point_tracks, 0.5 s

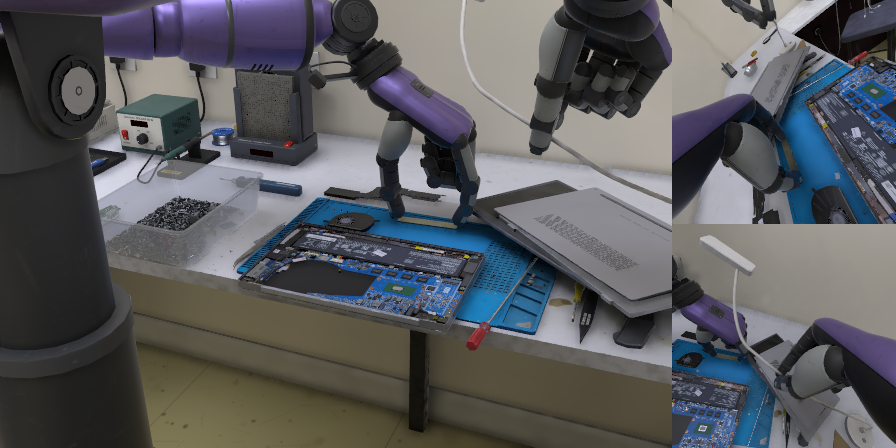R 280 -122 1006, -23 80 55, 59 -33 74, 0, tips 24 71 217, 30 93 219, 11 79 110, -18 75 98, -39 73 89. L 158 -25 1280, 3 90 44, -93 -13 33, 53, tips 26 -28 218, 26 -136 219, 11 -77 130, -17 -70 115, -37 -68 104. Camera 577, -3 -90 -44
0: (580.1, 49.2, 0.940)
1: (540.2, 134.1, 0.998)
2: (546.0, 130.5, 1.013)
3: (0.024, 0.071, 0.217)
4: (0.030, 0.093, 0.219)
5: (0.011, 0.079, 0.110)
6: (-0.018, 0.075, 0.098)
7: (-0.039, 0.073, 0.089)
10: (429.4, 141.8, 1.227)
11: (407.0, 205.5, 1.292)
12: (448.5, 210.9, 1.268)
13: (0.026, -0.028, 0.218)
14: (0.026, -0.136, 0.219)
15: (0.011, -0.077, 0.130)
16: (-0.017, -0.070, 0.115)
17: (-0.037, -0.068, 0.104)

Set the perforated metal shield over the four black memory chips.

0: (580.7, 49.2, 0.940)
1: (540.8, 134.2, 0.998)
2: (546.6, 130.6, 1.013)
3: (0.023, 0.081, 0.214)
4: (0.031, 0.083, 0.216)
5: (0.011, 0.078, 0.110)
6: (-0.018, 0.075, 0.097)
7: (-0.037, 0.072, 0.090)
10: (429.5, 147.3, 1.231)
11: (407.1, 210.5, 1.296)
12: (448.4, 215.9, 1.272)
